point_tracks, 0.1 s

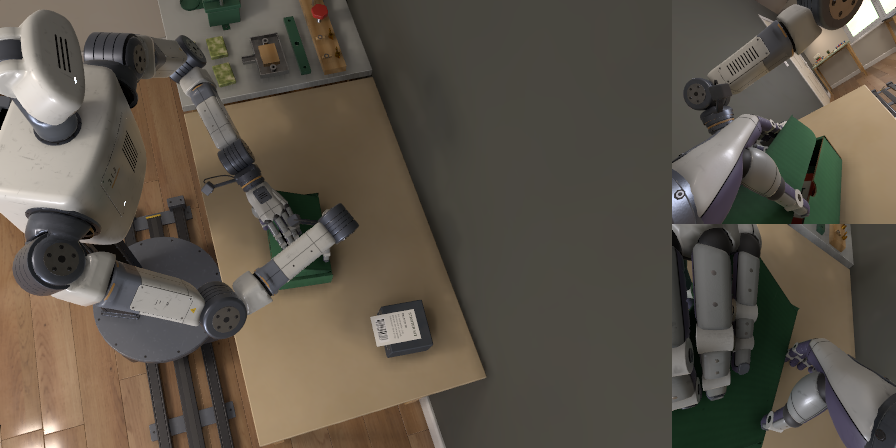R -22 47 1505, -9 65 75, 5 -75 66, 83, tips 15 -3 125, 22 95 126, 4 96 125, -12 97 122, -26 94 107. L -151 32 1456, 25 74 62, -54 -42 73, 96, tips 15 13 123, 20 -108 123, 4 -106 125, -12 -107 122, -28 -104 103. Base. Camera 2268, 8 -39 -92
0: (330.7, 210.0, 1.415)
1: (325.4, 256.4, 1.471)
2: (327.8, 226.0, 1.539)
3: (0.015, -0.003, 0.125)
4: (0.022, 0.095, 0.126)
5: (0.004, 0.096, 0.125)
6: (-0.012, 0.097, 0.122)
7: (-0.026, 0.094, 0.107)
10: (259.4, 198.9, 1.382)
11: (264.7, 225.8, 1.498)
12: (286.2, 245.8, 1.414)
13: (0.015, 0.013, 0.123)
14: (0.020, -0.108, 0.123)
15: (0.004, -0.106, 0.125)
16: (-0.012, -0.107, 0.122)
17: (-0.028, -0.104, 0.103)
base: (0.000, 0.000, 0.000)

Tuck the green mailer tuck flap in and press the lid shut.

0: (329.9, 210.2, 1.415)
1: (324.7, 256.5, 1.471)
2: (326.9, 226.0, 1.539)
4: (0.023, 0.095, 0.126)
7: (-0.027, 0.096, 0.106)
10: (265.5, 199.1, 1.382)
11: (270.4, 225.1, 1.498)
12: (290.9, 245.2, 1.420)
13: (0.010, 0.008, 0.124)
14: (0.021, -0.105, 0.125)
15: (0.004, -0.105, 0.126)
16: (-0.013, -0.108, 0.121)
17: (-0.028, -0.105, 0.102)
